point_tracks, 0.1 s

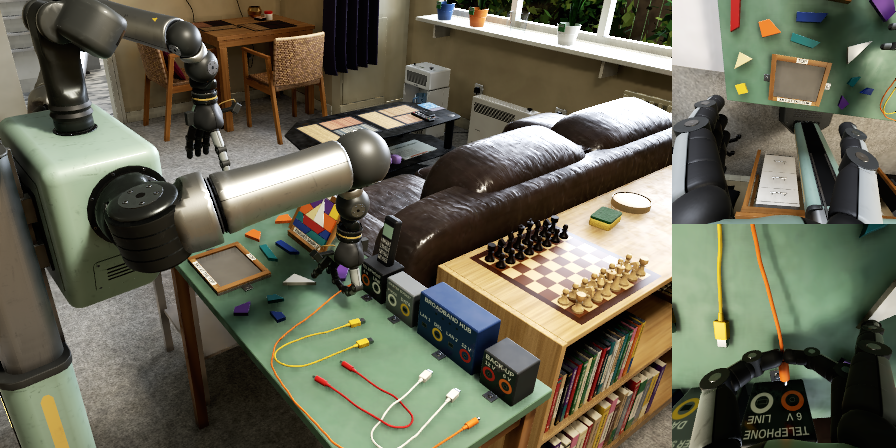R 15 161 1386, -9 88 46, -57 -42 70, 0, tips 0 -11 129, 23 89 140, 0 6 131, -23 89 140. L -311 -161 1431, -1 87 49, 63 38 -68, 126, tips 0 76 145, 23 -74 147, 0 -74 147, -23 -74 147. Base. Camera 857, 0 -87 -49
0: (346.5, 246.5, 1.331)
1: (343.8, 291.5, 1.379)
2: (339.0, 287.3, 1.393)
3: (0.000, -0.011, 0.129)
4: (0.023, 0.089, 0.140)
5: (0.000, 0.006, 0.131)
6: (-0.023, 0.089, 0.140)
10: (205.4, 112.0, 1.373)
11: (224.8, 167.8, 1.382)
12: (196.8, 149.9, 1.481)
13: (0.000, 0.076, 0.145)
14: (0.023, -0.074, 0.147)
15: (0.000, -0.074, 0.147)
16: (-0.023, -0.074, 0.147)
base: (0.000, 0.000, 0.000)

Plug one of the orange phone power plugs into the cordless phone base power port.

0: (350.4, 243.0, 1.349)
1: (347.3, 288.5, 1.392)
2: (342.6, 284.6, 1.406)
3: (0.000, -0.001, 0.123)
5: (0.000, -0.009, 0.121)
10: (205.3, 112.0, 1.374)
11: (224.8, 167.7, 1.382)
12: (196.8, 149.9, 1.482)
